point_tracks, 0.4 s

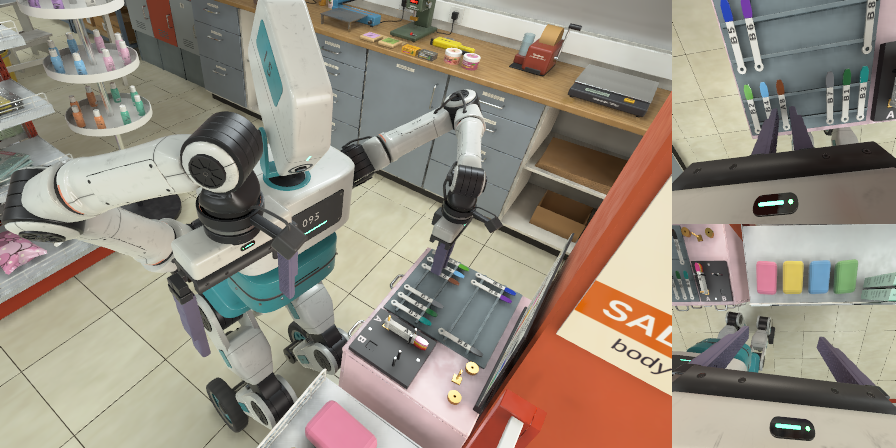R -121 124 568, -6 74 67, -72 44 -54, 128. L 256 103 1029, -6 74 67, -60 51 -62, 20. Base. Camera 785, 6 -74 -67
0: (237.1, 252.6, 0.487)
1: (288.2, 285.5, 0.608)
2: (197.3, 345.8, 0.527)
10: (450.2, 229.3, 0.949)
11: (434.7, 269.5, 1.017)
12: (442.0, 260.2, 1.042)
base: (0.000, 0.000, 0.000)

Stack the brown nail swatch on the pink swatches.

10: (449.8, 230.5, 0.951)
11: (434.3, 270.4, 1.019)
12: (441.6, 261.1, 1.044)
